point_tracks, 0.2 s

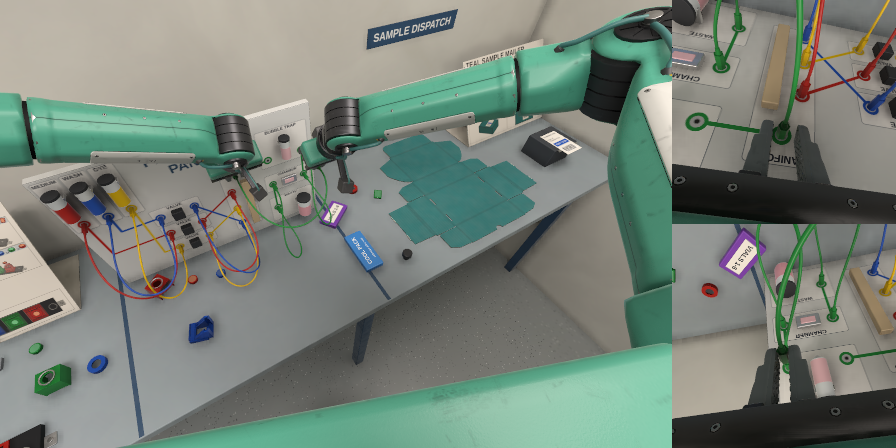R -42 -142 725, -28 12 95, -88 38 -31, 10. L -240 -118 737, -28 12 95, -87 38 -31, 22. Base. Camera 759, 0 -63 -78
0: (330.6, 143.5, 0.611)
1: (322.6, 160.0, 0.730)
2: (311.0, 164.1, 0.721)
10: (231.8, 156.5, 0.623)
11: (224.8, 176.1, 0.731)
12: (242.2, 170.1, 0.744)
base: (0.000, 0.000, 0.000)

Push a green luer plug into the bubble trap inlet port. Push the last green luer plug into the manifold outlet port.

0: (325.5, 145.0, 0.609)
1: (316.4, 162.1, 0.726)
2: (308.6, 164.8, 0.720)
10: (232.2, 157.1, 0.601)
11: (224.1, 177.5, 0.708)
12: (241.8, 170.9, 0.722)
